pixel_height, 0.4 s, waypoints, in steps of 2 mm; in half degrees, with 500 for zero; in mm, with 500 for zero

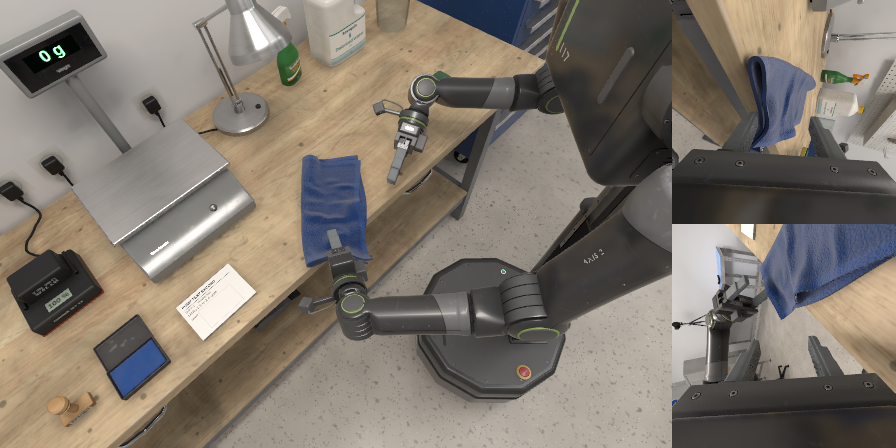R 74 758 577, -38 50 -78, 6 86 51, 60. L -62 796 418, -22 40 89, -10 -92 38, 64. Camera 1743, -7 85 51, 100 8 0

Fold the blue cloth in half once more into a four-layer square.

R391176492500500500500 L335250469486500496456
